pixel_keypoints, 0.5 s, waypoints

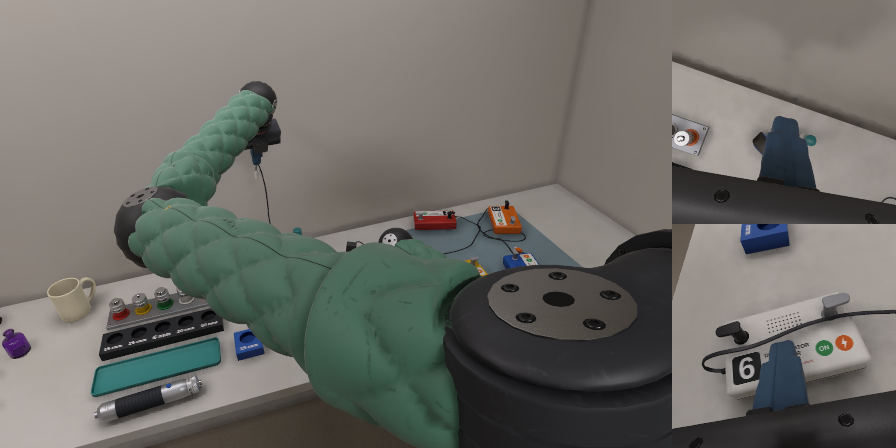R 4 201 1174, -69 71 14, -34 -49 80, 0. L -211 -172 1238, -16 52 84, 92 -23 31, 0. Camera 845, -8 -84 -54

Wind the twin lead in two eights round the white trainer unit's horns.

R534572503503626503500619503 L376382454382428456374430456
